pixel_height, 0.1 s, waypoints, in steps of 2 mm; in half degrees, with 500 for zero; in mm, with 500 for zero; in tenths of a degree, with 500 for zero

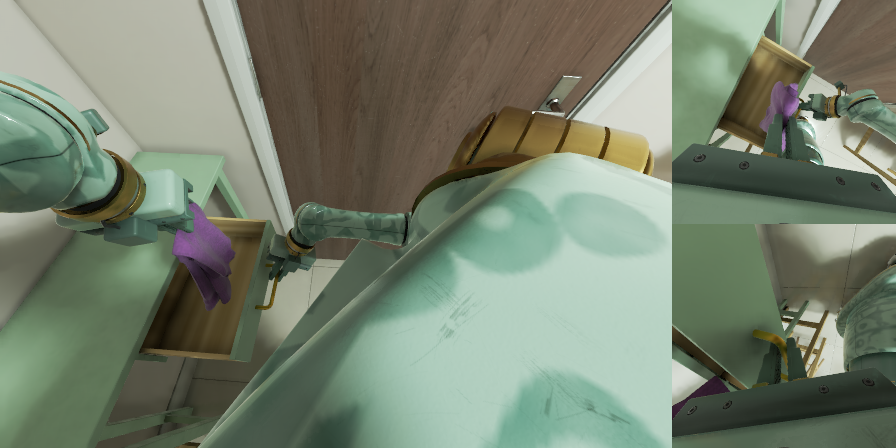R -158 606 225, -53 79 -32, 84 55 -5, 10. L -235 305 192, -6 96 29, 98 0 21, 7. Base. Camera 1347, 0 84 54, 100 0 0

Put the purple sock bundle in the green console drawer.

R276273370500500499490 L197241493500499500499 B499500500
